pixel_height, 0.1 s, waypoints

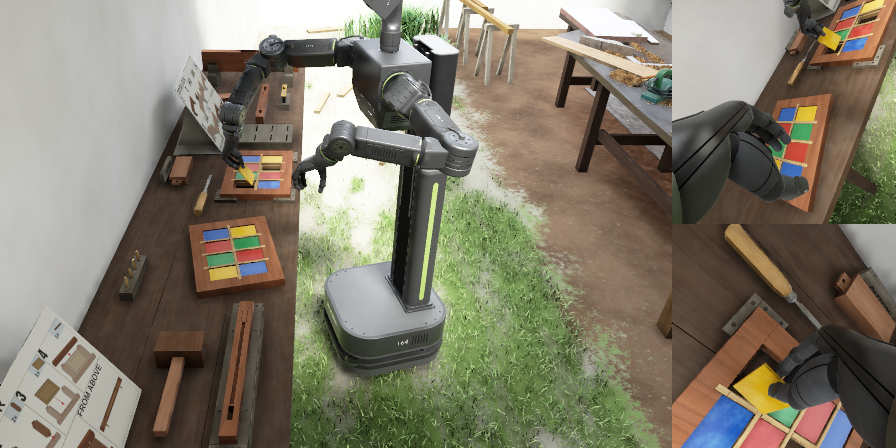R -313 976 1815, 53 84 8, -85 53 5, 0, tips 13 33 104, 18 45 106, 3 45 105, -11 43 103, -23 42 92. L -50 809 1396, 0 100 0, 87 0 -49, 39, tips 13 -14 105, 17 -65 106, 3 -65 105, -11 -66 102, -23 -68 92. Base. Camera 1076, 1 55 83, 100 -2 0

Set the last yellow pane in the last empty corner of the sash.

R240166097499500501501t499509497i499494498m500499500r501498499l500500500 L311186267500500500501t500499500m500500500r500500500l500500500 B500500500
